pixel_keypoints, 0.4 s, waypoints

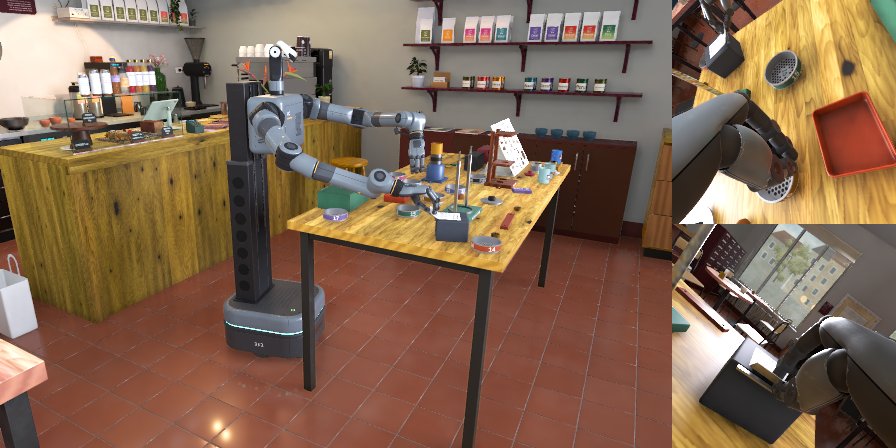R 343 -49 1778, 55 82 17, 82 -48 -30, 0, tips 17 41 122, 24 56 124, 6 56 124, -13 53 121. L 350 -241 2227, 7 87 49, 5 -50 87, 0, tips 16 -40 123, 24 -51 125, 6 -51 124, -13 -52 121. Base. Camera 615, 0 -95 -32

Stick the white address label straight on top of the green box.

R579416490593462492601456490t502511496i499493498m500495498r500497499 L576381500t501497500i500502500m500500500r500500500 B500500500
